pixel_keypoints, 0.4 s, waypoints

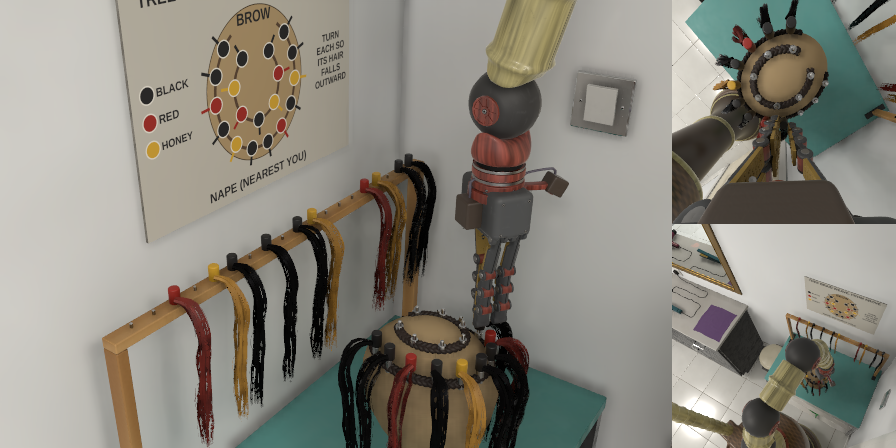R 197 108 1008, 1 89 45, -32 -42 85, 12. Base. Camera 1543, 0 -89 -45

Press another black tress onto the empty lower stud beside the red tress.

R655503501652630506644618496 B500500500
